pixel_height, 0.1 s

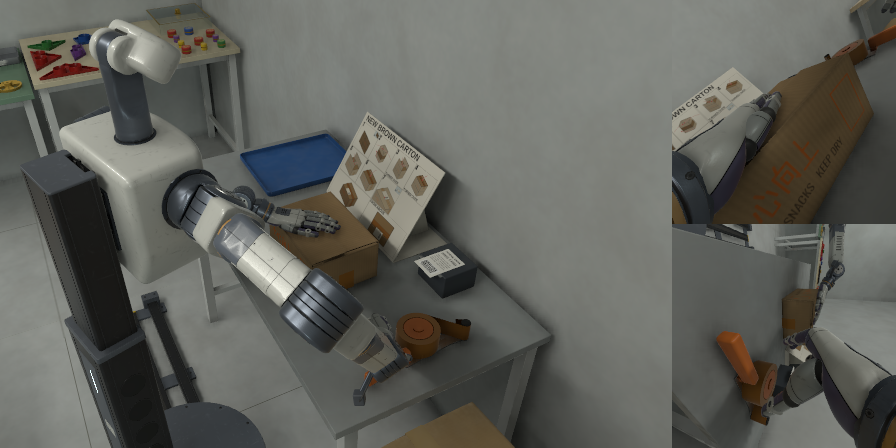R 120 1047 967, 53 67 52, -70 0 71, 96, tips 15 -12 123, 23 105 125, 6 106 125, -10 40 67, -22 39 60. L -79 1087 1370, 44 89 -9, -89 45 9, 28, tips 50 -105 74, 27 -144 97, 4 -153 102, -18 -145 97, -40 -123 85. Base. Camera 1154, 0 59 80, 100 0 0

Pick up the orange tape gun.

R387342107500500500500t500500501i500501499m500500500r500500500l500500500 L304250051499501507496t499500501i500501501m500506507r503512512l501503504 B500500500
